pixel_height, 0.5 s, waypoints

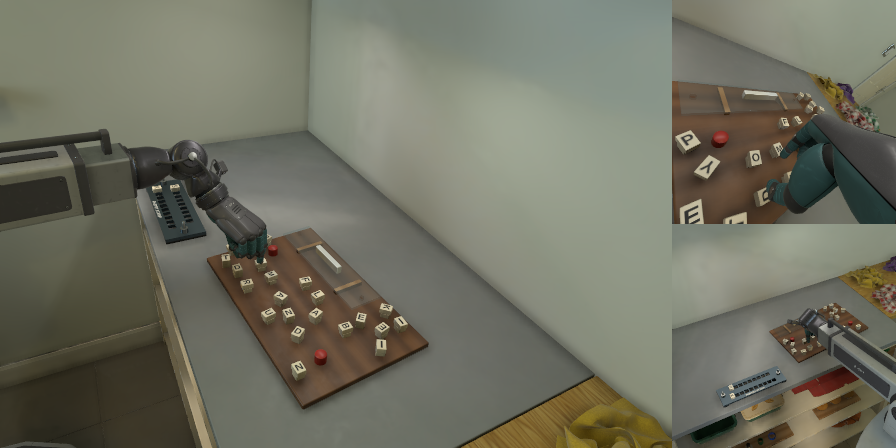R -143 585 772, 2 100 4, 94 0 -35, 15, tips 15 24 122, 16 72 123, 6 36 87, -8 31 78, -18 32 70. Base. Camera 654, 3 54 84, 100 -6 0

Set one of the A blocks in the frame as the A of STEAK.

R280283062495523503499t500500500i500500500m500500500r500499499l500500500
